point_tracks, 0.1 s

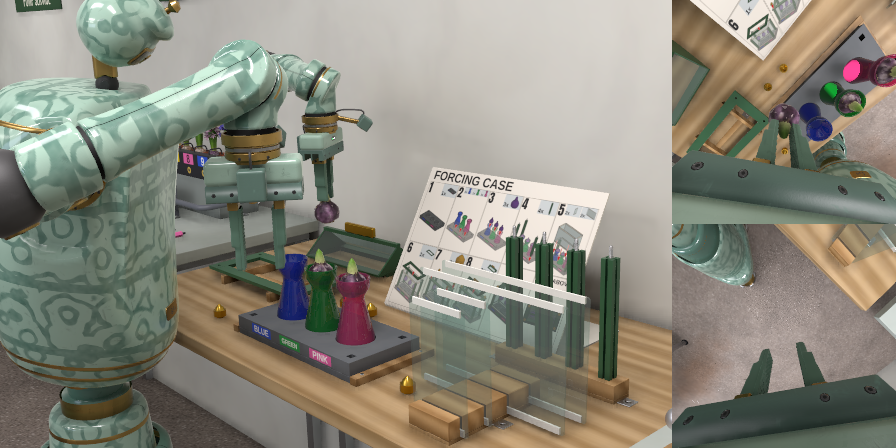R -89 41 1029, 5 97 24, 100 -5 -1, 34. L -21 -59 1668, 6 97 25, -35 25 -90, 17. Base. Camera 600, -5 -97 -24
0: (252.3, 157.2, 1.001)
1: (236.7, 258.3, 1.030)
2: (282.5, 256.0, 1.029)
10: (320.1, 130.1, 1.638)
11: (320.7, 194.3, 1.651)
12: (327.6, 190.1, 1.684)
base: (0.000, 0.000, 0.000)

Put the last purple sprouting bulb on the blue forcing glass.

0: (252.2, 157.3, 1.000)
1: (236.7, 258.3, 1.030)
2: (282.5, 256.1, 1.029)
10: (301.0, 135.9, 1.601)
11: (301.4, 201.5, 1.614)
12: (308.6, 197.3, 1.646)
